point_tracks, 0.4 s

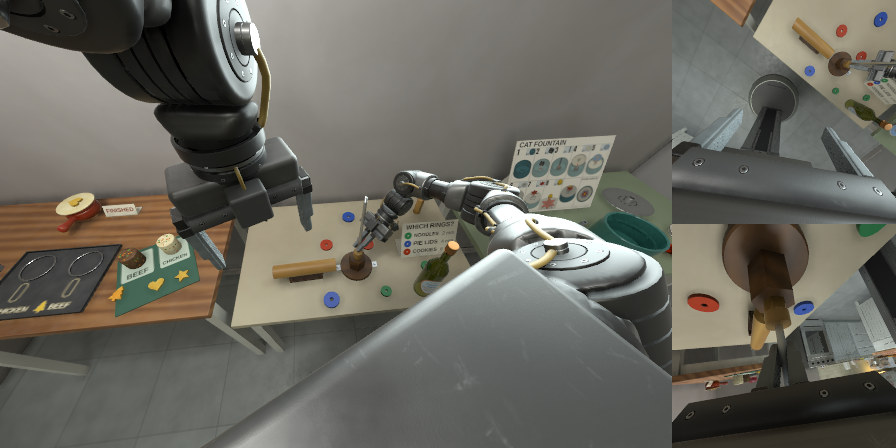R 80 80 802, -63 74 22, 56 64 -53, 10. L -95 19 297, 0 63 77, 86 -39 32, 110. Base. Camera 1493, 0 -63 -77
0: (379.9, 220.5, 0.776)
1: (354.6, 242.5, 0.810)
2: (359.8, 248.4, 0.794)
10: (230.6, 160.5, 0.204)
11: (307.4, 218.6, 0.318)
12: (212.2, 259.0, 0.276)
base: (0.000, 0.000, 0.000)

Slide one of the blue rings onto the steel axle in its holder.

0: (379.6, 221.5, 0.780)
1: (352.1, 240.6, 0.823)
2: (362.4, 252.2, 0.791)
10: (230.3, 160.8, 0.204)
11: (307.4, 218.9, 0.317)
12: (212.0, 259.4, 0.276)
